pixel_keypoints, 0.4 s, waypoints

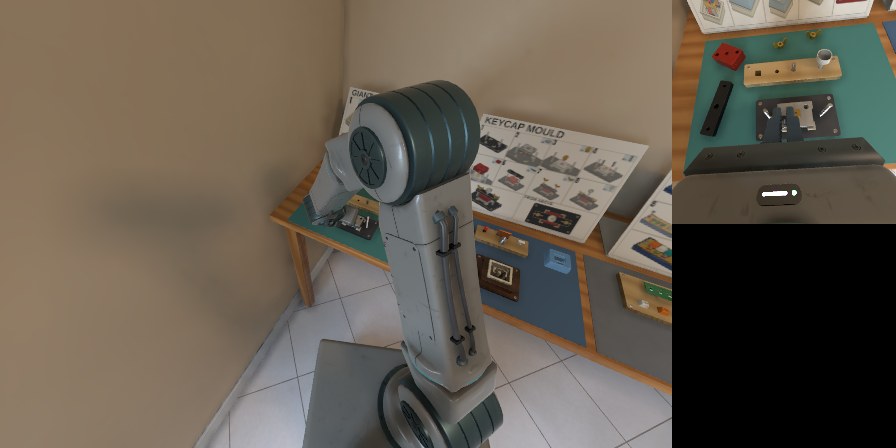R 38 -39 784, 33 0 94, 88 36 -31, 6. Base. Camera 634, 0 -65 -76

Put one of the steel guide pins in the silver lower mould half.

R498478504508480502513482505 B500500500
